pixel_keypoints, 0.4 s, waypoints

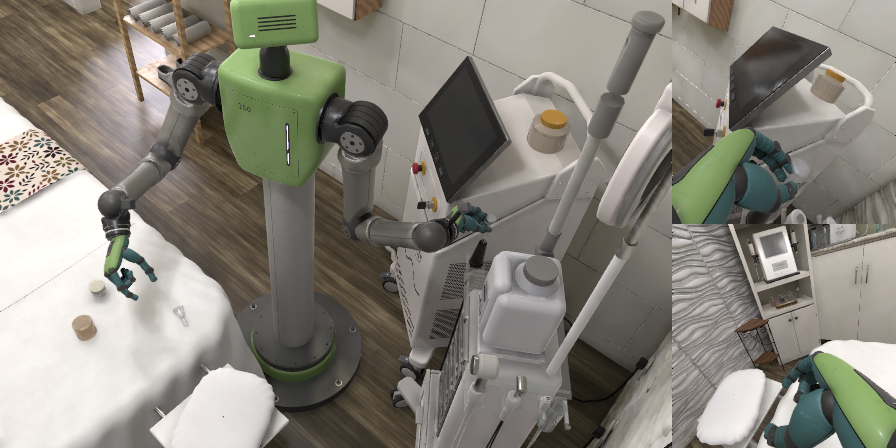R -475 154 1466, 65 73 23, -49 62 -61, 32, tips 15 14 124, 15 79 125, 6 43 74, -10 40 67, -22 39 60. L 384 4 1529, 86 30 42, 8 73 -68, 7, tips 15 -36 125, 24 -58 125, 6 -56 126, -10 -40 66, -22 -39 59. Camera 2124, 4 -67 -74

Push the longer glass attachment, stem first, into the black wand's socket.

R272539500315579502299605499t500499500i500500500m500501500r500500500l500500500 L612478499649504501646496498t501491497i499503499m500505498r500500498l501500499
